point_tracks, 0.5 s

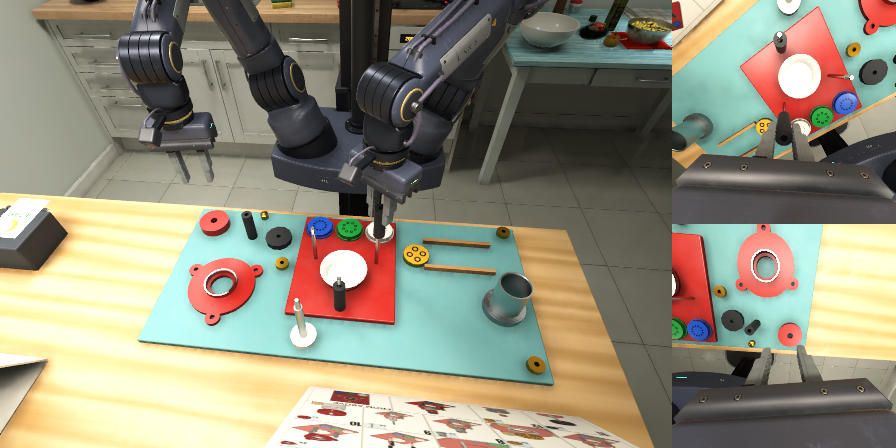R -267 -94 712, 3 68 73, -100 5 0, 36. L 79 -18 652, 3 68 73, -71 -50 50, 21. Base. Camera 1495, -3 -68 -73
0: (174.5, 118.9, 0.624)
1: (210.7, 173.4, 0.712)
2: (181.7, 174.8, 0.712)
10: (384.2, 157.4, 0.564)
11: (371.0, 207.1, 0.662)
12: (388.7, 218.4, 0.642)
base: (0.000, 0.000, 0.000)

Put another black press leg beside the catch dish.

10: (382.4, 174.3, 0.589)
11: (374.2, 222.6, 0.681)
12: (382.6, 228.2, 0.671)
